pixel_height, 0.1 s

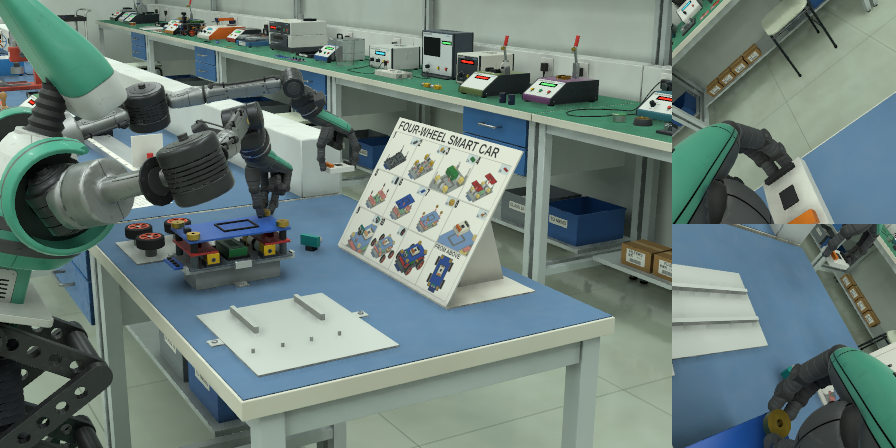R -147 471 1799, 0 100 -1, 37 1 93, 16, tips 14 31 124, 24 62 125, 6 63 125, -10 41 57, -21 41 52. L -1 460 2172, 0 100 0, -89 0 -46, 59, tips 15 -10 125, 24 -84 126, 6 -84 125, -10 -43 56, -22 -42 51. Base. Camera 583, 0 27 96, 100 1 0

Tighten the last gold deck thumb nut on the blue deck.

R262208112500555500485t503514496i499492498m500494497r500500500l500501499 L337163123500500500485t501482498i500508499m500509499r500501500l501501500 B500500500
